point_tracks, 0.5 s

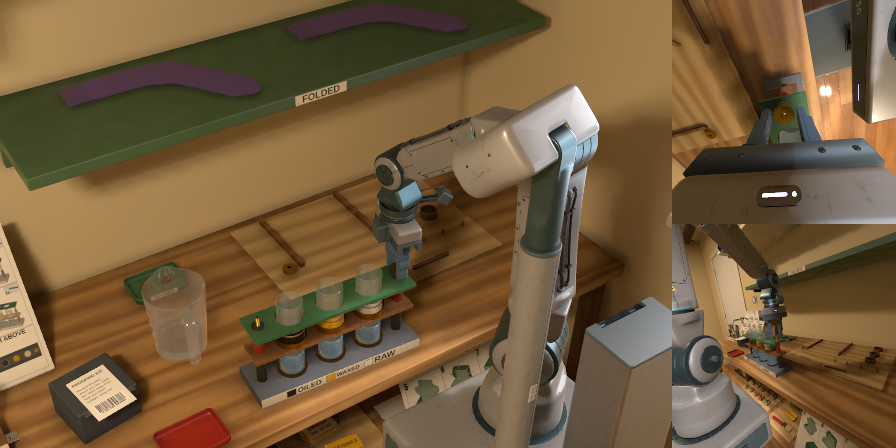R 114 79 1804, 2 80 60, 35 56 -75, 37. Base. Camera 1328, -1 -80 -60
0: (397.3, 213.6, 1.732)
1: (390.1, 256.1, 1.826)
2: (402.0, 273.9, 1.783)
base: (0.000, 0.000, 0.000)

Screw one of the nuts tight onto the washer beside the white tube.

0: (397.7, 213.5, 1.732)
1: (380.9, 263.7, 1.808)
2: (411.0, 265.6, 1.802)
base: (0.000, 0.000, -0.001)
